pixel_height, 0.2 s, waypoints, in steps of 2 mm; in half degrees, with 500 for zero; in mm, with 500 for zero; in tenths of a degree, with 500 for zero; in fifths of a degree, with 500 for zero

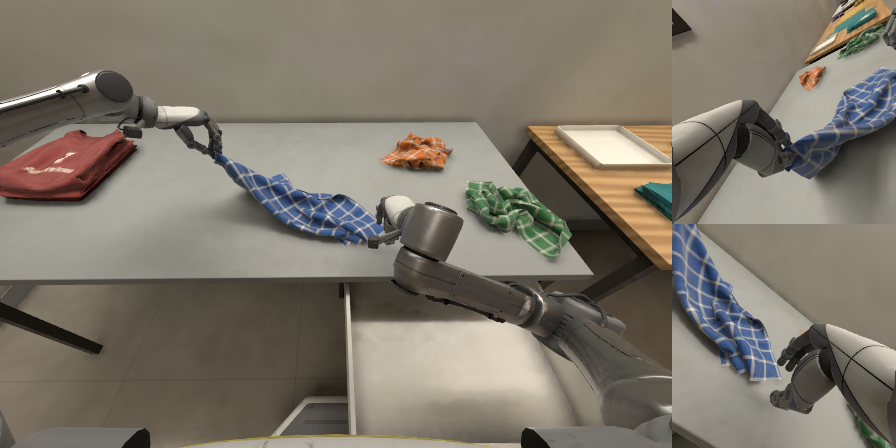R 123 481 400, -2 98 21, -8 -21 98, 40, tips 14 23 134, 25 79 135, 7 79 135, -12 79 132. L -331 381 595, 19 97 16, -74 24 -63, 0, tips 18 -44 133, 25 -60 135, 6 -59 135, -11 -55 131. Base. Head 0 49. Camera 1367, 0 75 66, 100 0 0

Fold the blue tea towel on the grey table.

R372228443505486501501t500500500i500500500m500500500r500500500 L212150493t501487495i498509496m500505498r500500500 B500500500 E500500
